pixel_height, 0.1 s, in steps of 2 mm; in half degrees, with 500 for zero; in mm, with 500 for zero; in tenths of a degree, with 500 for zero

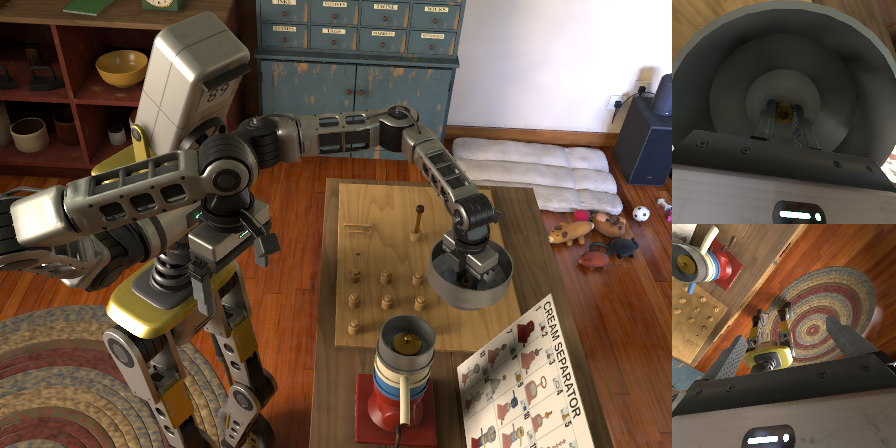R -119 706 675, 0 100 0, -57 0 -82, 110. L 316 1013 986, 12 99 8, 58 0 -82, 24. Base. Camera 2036, 3 66 75, 100 -4 0

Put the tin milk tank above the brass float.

R234281665500500500500 L457281528500500500491 B500500500
